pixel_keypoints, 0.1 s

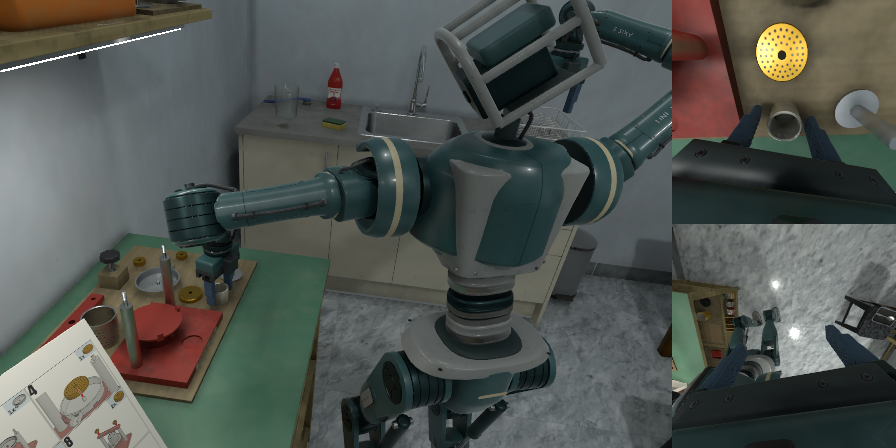R 521 -287 1100, -8 87 49, 97 -5 25, 110. L -284 167 1091, -9 87 48, 37 -42 83, 60. Base. Camera 1533, 8 -87 -49

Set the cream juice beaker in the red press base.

R725249500 L382539500 B500500500
